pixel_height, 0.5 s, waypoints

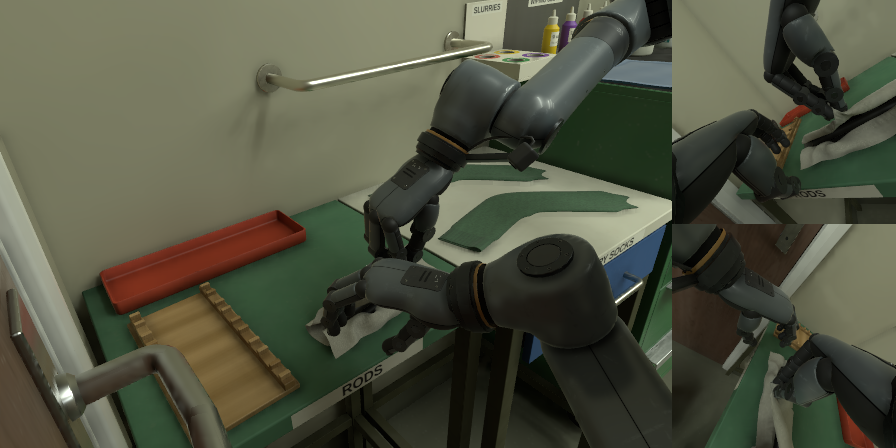R 64 335 496, -2 100 5, -90 0 -44, 0, tips 16 38 124, 24 50 125, 6 50 126, -13 48 121. L 15 363 414, -42 88 22, 78 47 -41, 46, tips 17 -16 123, 26 -77 125, 6 -78 125, -15 -77 121. Camera 425, -3 48 88, 100 7 0

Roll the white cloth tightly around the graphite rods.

R370226119504501503500t507539479i498477488m500486492r500500500 L368326061500500500499t500500500i500501499m500501499r500501500
